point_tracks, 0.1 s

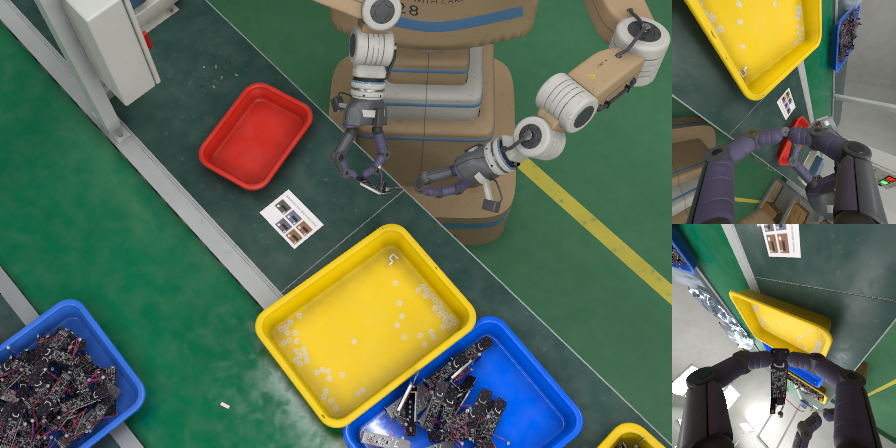R 44 -80 1661, -7 96 27, 77 -12 62, 15, tips 0 -20 130, 0 11 131. L 152 -55 1629, -75 35 56, -64 -14 -76, 4, tips 0 12 130, 0 -9 130. Camera 2387, -4 -41 -91
0: (365.0, 111.7, 1.629)
1: (352.2, 179.3, 1.650)
2: (366.9, 177.5, 1.672)
3: (0.000, -0.020, 0.130)
4: (0.000, 0.011, 0.131)
10: (478.8, 165.4, 1.562)
11: (417.6, 190.7, 1.620)
12: (425.5, 193.0, 1.638)
13: (0.000, 0.012, 0.130)
14: (0.000, -0.009, 0.130)

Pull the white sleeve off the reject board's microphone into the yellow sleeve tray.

0: (362.0, 100.8, 1.617)
1: (345.8, 166.2, 1.653)
2: (355.8, 166.2, 1.662)
3: (0.000, -0.013, 0.126)
4: (0.000, 0.000, 0.125)
10: (472.7, 176.7, 1.566)
11: (415.1, 203.6, 1.630)
12: (422.6, 207.4, 1.643)
13: (0.000, 0.007, 0.127)
14: (0.000, -0.002, 0.126)
